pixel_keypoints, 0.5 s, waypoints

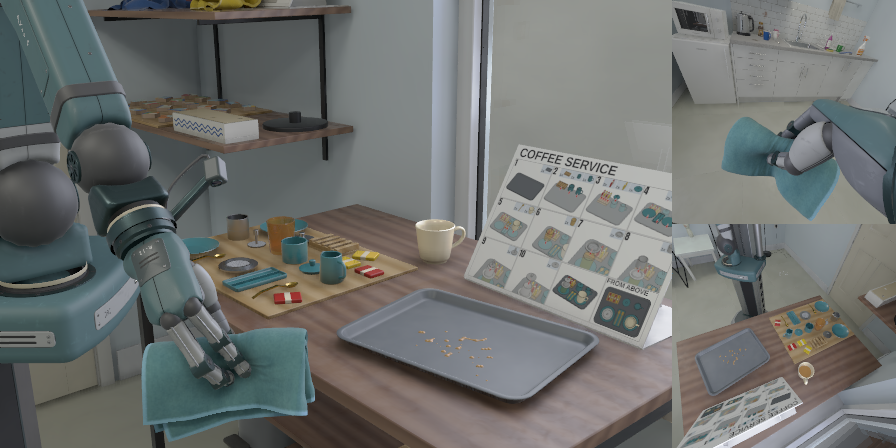R -95 130 713, 52 80 28, 7 29 -95, 9, tips 16 29 125, 22 52 126, 5 54 124. Base. Camera 586, -2 -96 -29

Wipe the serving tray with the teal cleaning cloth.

R386515588445648592450659606t503536485i496473486m500492496 B500500500
